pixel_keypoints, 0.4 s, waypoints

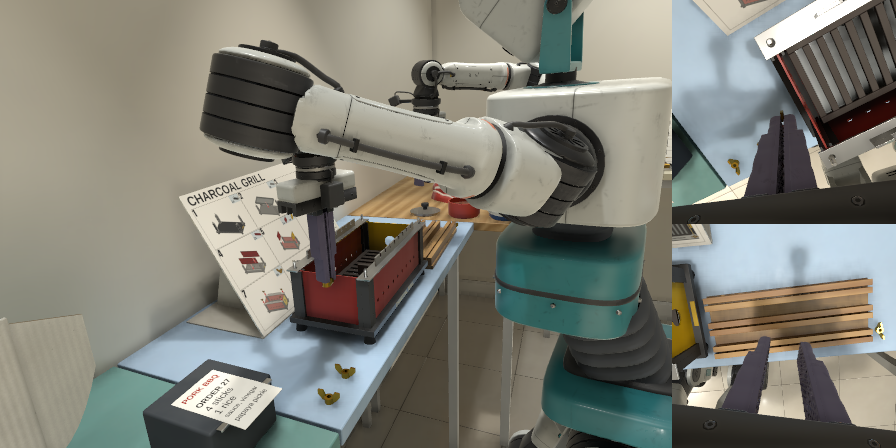R 225 -114 1157, 3 94 33, 64 -27 72, 30. L -17 83 756, 8 96 28, 72 -25 64, 2. Base. Camera 1279, -8 -96 -29

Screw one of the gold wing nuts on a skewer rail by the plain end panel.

R587362500581435500590429500 L464435537476534531467537541 B500500500
